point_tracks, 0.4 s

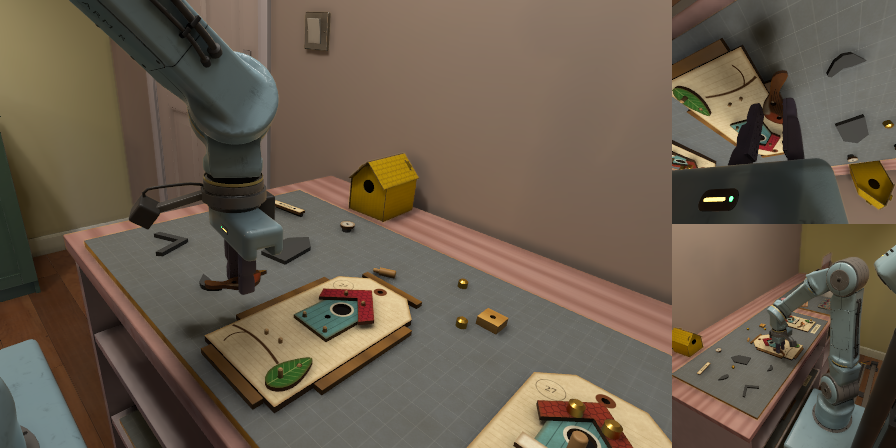R -119 56 501, -7 91 40, -57 -36 73, 23. Base. Camera 332, 7 -91 -40
0: (232.7, 173.4, 0.453)
1: (242.8, 278.7, 0.485)
2: (228.2, 262.4, 0.517)
base: (0.000, 0.000, 0.000)

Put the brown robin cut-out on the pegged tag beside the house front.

0: (244.3, 178.6, 0.443)
1: (246.5, 281.4, 0.483)
2: (244.9, 272.5, 0.500)
